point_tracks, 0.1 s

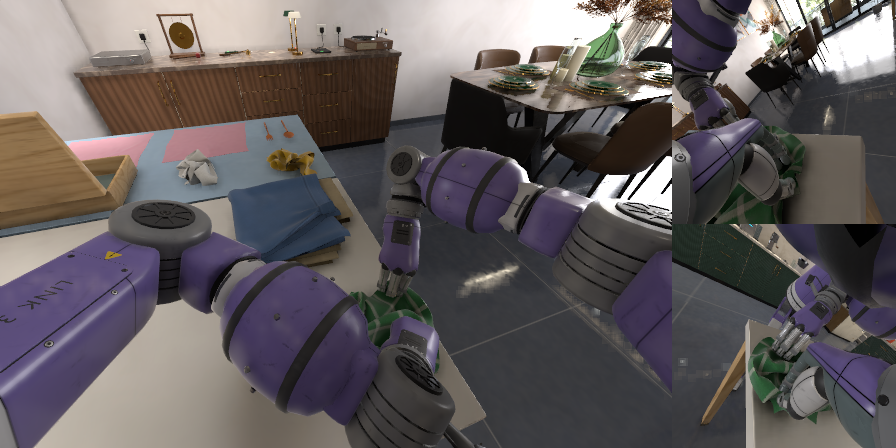R 119 120 502, -2 79 62, -25 59 -76, 0, tips 14 46 121, 17 58 125, 4 55 123, -13 53 122. L 116 227 410, 3 70 71, -45 65 -62, 20, tips 15 -33 123, 21 -68 126, 4 -68 126, -13 -68 122. Base. Head 4 42. Camera 1257, 0 -74 -67
0: (409.0, 238.3, 0.428)
1: (397.1, 280.9, 0.509)
2: (396.3, 289.0, 0.494)
3: (0.014, 0.046, 0.121)
4: (0.017, 0.058, 0.125)
5: (0.004, 0.055, 0.123)
6: (-0.013, 0.053, 0.122)
10: (424.9, 337.0, 0.325)
11: (405.1, 379.7, 0.398)
12: (411.9, 354.5, 0.423)
13: (0.015, -0.033, 0.123)
14: (0.021, -0.068, 0.126)
15: (0.004, -0.068, 0.126)
16: (-0.013, -0.068, 0.122)
base: (0.000, 0.000, 0.000)
head: (0.071, 0.732)

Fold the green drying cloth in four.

0: (409.0, 238.3, 0.428)
1: (397.0, 281.0, 0.509)
2: (396.3, 289.0, 0.494)
3: (0.019, 0.073, 0.105)
4: (0.019, 0.037, 0.116)
5: (0.004, 0.048, 0.120)
6: (-0.013, 0.054, 0.122)
10: (424.2, 338.5, 0.326)
11: (404.3, 381.5, 0.398)
12: (411.4, 355.2, 0.424)
13: (0.015, -0.032, 0.124)
14: (0.021, -0.065, 0.125)
15: (0.004, -0.066, 0.125)
16: (-0.013, -0.063, 0.122)
